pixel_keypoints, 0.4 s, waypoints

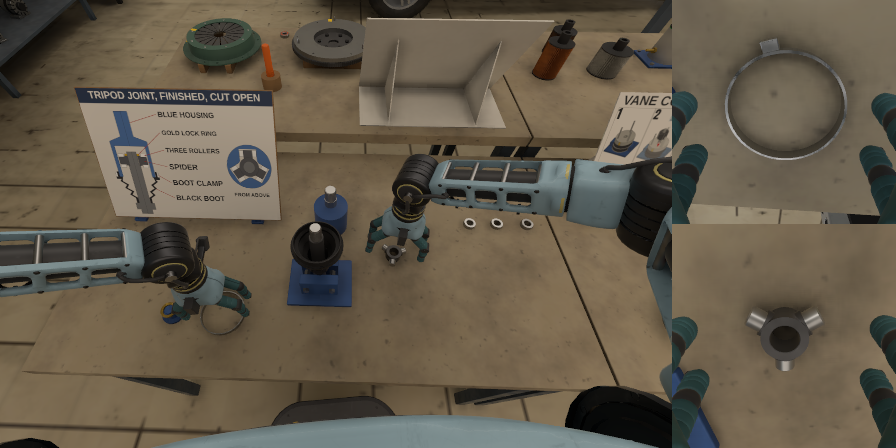R 135 49 704, 0 55 83, 98 17 -11, 100, tips 19 -58 131, 19 58 131, -19 58 131, -19 -58 131. L -242 164 629, 0 55 83, 100 -5 3, 101, tips 19 59 131, 19 -58 131, -19 -58 131, -19 58 131. Base. Head -4 56. Camera 661, 0 -56 -83

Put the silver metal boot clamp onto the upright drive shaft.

Rm500500500r500499499 L364595542408626535361630536t500488502i500519502m500519502r500481502 B500500500
